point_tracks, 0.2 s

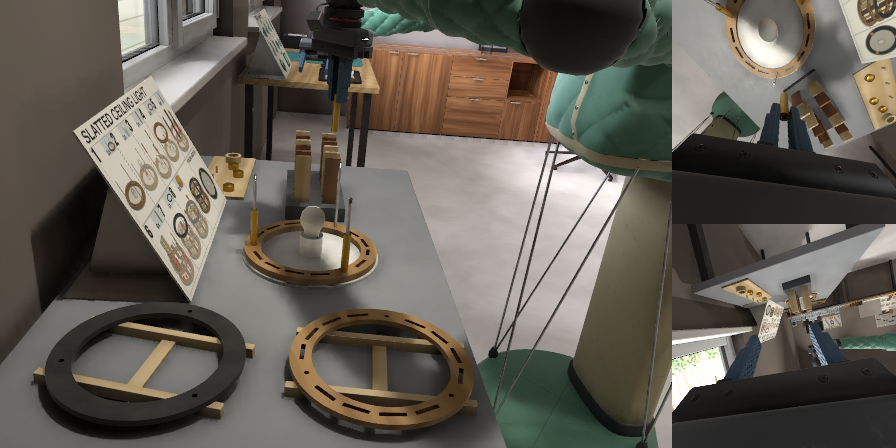R -64 -452 1704, -12 75 -65, 99 10 -6, 66. L 3 -238 1079, -8 91 40, -68 -35 64, 12. Camera 1259, 8 -91 -41
0: (318.6, 45.0, 1.782)
1: (298.4, 66.3, 1.706)
2: (327.8, 68.9, 1.701)
10: (342.1, 25.8, 1.030)
11: (330.7, 92.2, 1.089)
12: (342.7, 95.8, 1.068)

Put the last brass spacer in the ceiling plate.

0: (318.6, 44.9, 1.782)
1: (298.4, 66.2, 1.706)
2: (327.8, 68.8, 1.701)
10: (348.0, 43.8, 1.029)
11: (337.4, 109.7, 1.086)
12: (348.0, 113.1, 1.068)
